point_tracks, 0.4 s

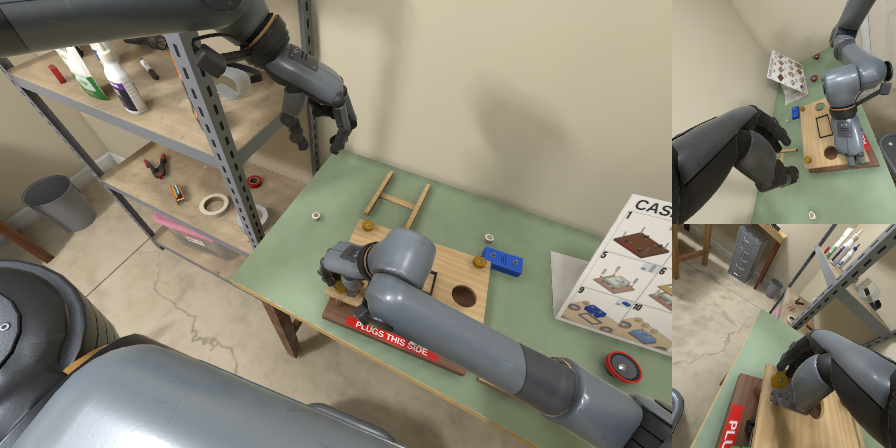R 11 123 608, 2 60 80, -76 -51 41, 28, tips 16 25 123, 26 69 125, 6 69 124, -13 42 61. L -26 -127 465, 0 60 80, -100 0 0, 32, tips 17 -22 123, 26 -71 125, 6 -71 125, -13 -40 66. Base. Camera 1493, 0 -60 -80
0: (339.6, 252.6, 0.512)
1: (349.5, 290.8, 0.598)
2: (331.4, 276.9, 0.618)
3: (0.016, 0.025, 0.123)
4: (0.026, 0.069, 0.125)
5: (0.006, 0.069, 0.124)
6: (-0.013, 0.042, 0.061)
10: (313.9, 60.5, 0.369)
11: (301.1, 140.7, 0.465)
12: (334.9, 140.7, 0.465)
13: (0.017, -0.022, 0.123)
14: (0.026, -0.071, 0.125)
15: (0.006, -0.071, 0.125)
16: (-0.013, -0.040, 0.066)
base: (0.000, 0.000, 0.000)

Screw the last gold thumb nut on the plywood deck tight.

0: (339.7, 251.8, 0.514)
1: (351.6, 281.3, 0.611)
2: (327.9, 285.2, 0.607)
4: (0.025, 0.069, 0.125)
6: (-0.013, 0.040, 0.067)
10: (314.0, 60.5, 0.369)
11: (301.2, 140.7, 0.465)
12: (334.9, 140.7, 0.465)
15: (0.006, -0.071, 0.124)
